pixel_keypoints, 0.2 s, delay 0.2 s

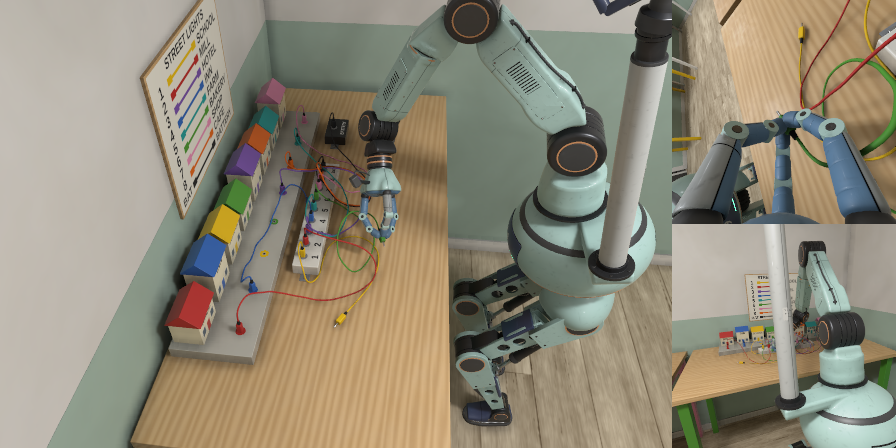R 108 21 1324, 3 100 -6, -28 7 96, 1, tips 0 -4 142, 11 1 144, -10 4 145. Base. Camera 1790, -2 -72 -69

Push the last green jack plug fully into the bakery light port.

R524412501532488509518486523t500520485i465486471m534482469 B500500500
